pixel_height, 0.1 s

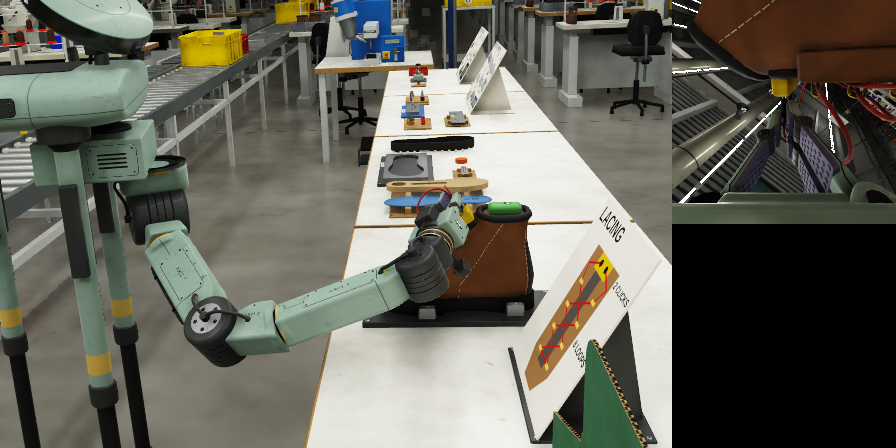R 190 424 1491, 32 -20 93, -77 52 37, 5. Base. Camera 647, -1 29 96, 100 5 0

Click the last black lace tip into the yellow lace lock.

R457209209499502502495 B500500500
